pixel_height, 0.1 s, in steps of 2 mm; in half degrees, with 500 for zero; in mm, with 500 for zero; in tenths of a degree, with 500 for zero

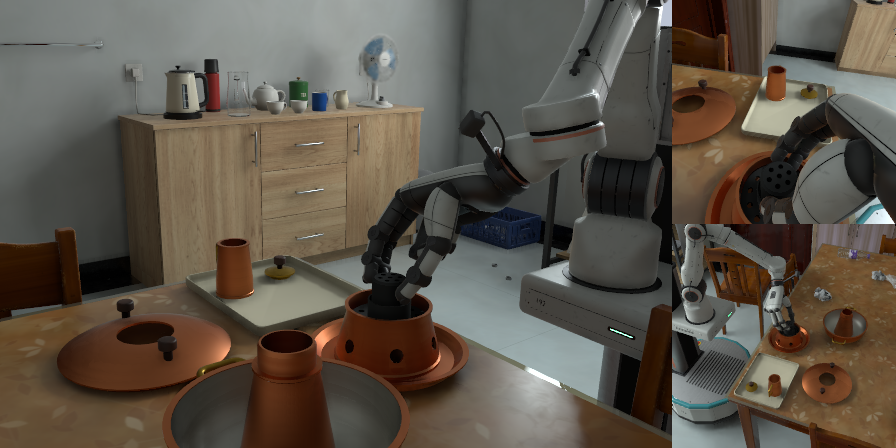R 78 307 839, -43 87 -22, -47 -1 88, 44, tips 21 32 177, 34 97 179, 8 98 178, -14 61 80, -31 59 72. Base. Camera 1181, 0 26 96, 100 -1 0

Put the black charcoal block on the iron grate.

R391279437500500500511t500493499i500508500m500507500r500500504l500499502 B500500500
